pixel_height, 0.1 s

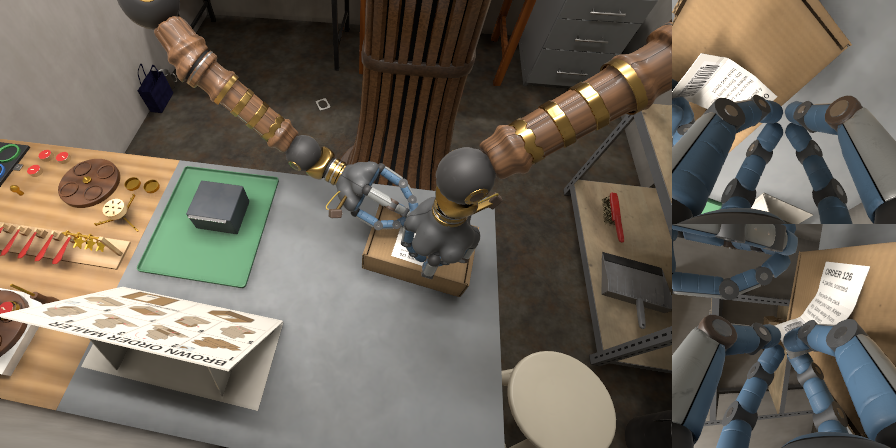R 141 726 444, 86 24 -46, 8 81 58, 14, tips 0 -18 177, 13 0 174, 3 16 180, -12 -1 178. L 172 719 330, 0 100 0, 94 0 -33, 11, tips 0 15 179, 15 0 179, 0 -16 179, -16 0 179. Base. Camera 862, -3 86 50, 100 4 0

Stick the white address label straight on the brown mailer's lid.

R408213137500500500499t500499500i500500500m500499499r500500500 L429257144500500500501t500500500i500500500m500500500r500500500 B500500500
